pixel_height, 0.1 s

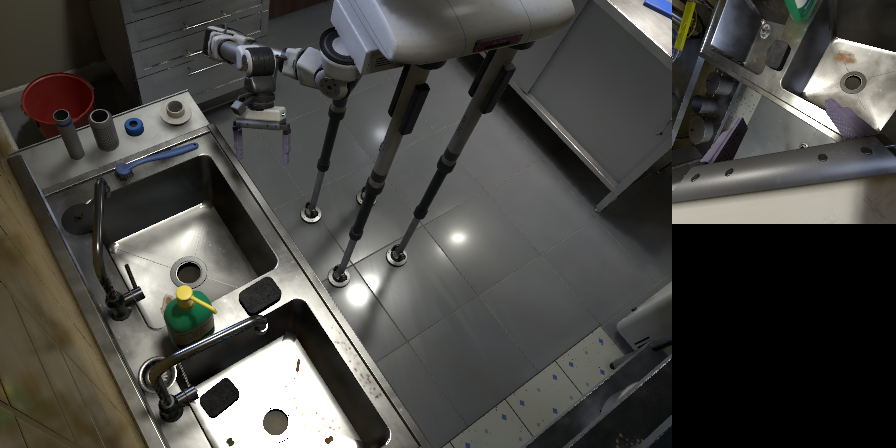R -7 1132 817, 11 78 -62, -93 30 22, 110. Base. Camera 1629, 13 86 49, 99 -15 0

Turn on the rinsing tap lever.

R259160496500505501460 B500500500
